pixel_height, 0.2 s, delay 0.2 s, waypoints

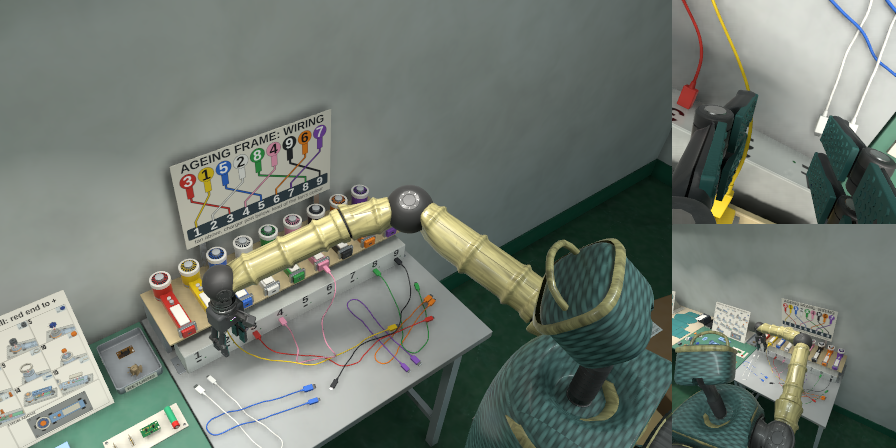R -250 1310 947, 0 100 1, -67 1 -74, 50. Camera 1464, 1 68 73, 100 -2 0

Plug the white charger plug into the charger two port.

R202366119500495500514
